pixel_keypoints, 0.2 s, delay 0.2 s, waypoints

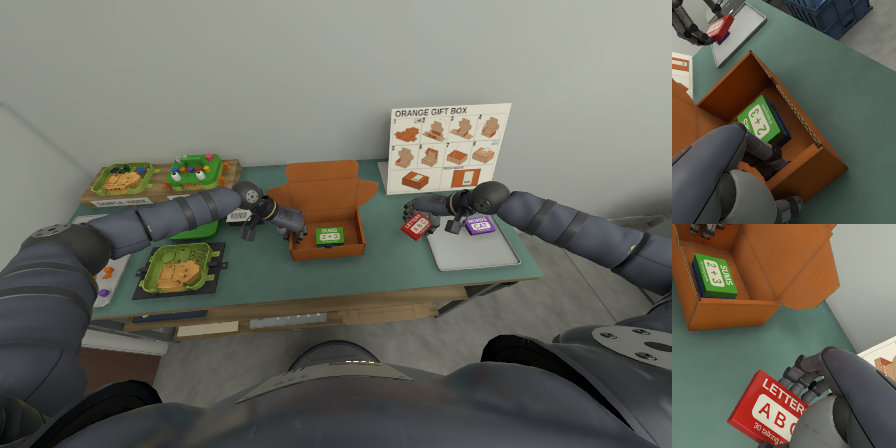R 249 2 682, 1 56 83, -71 -58 40, 55, tips 16 12 125, 21 82 126, 4 82 126, -13 82 122, -28 79 110. L -136 49 726, -7 55 83, -100 -2 -7, 4, tips 16 -33 124, 24 -53 125, 5 -52 124, -10 -44 56, -22 -41 50. Base. Head -6 56. Camera 670, 0 -56 -83

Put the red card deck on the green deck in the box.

R559453493557503494545482494t500517498i500490499m500494499r500499500l500500500 L454489501456521501460521500t500483494i498508498m500508495r500500500l500500500 B500500500
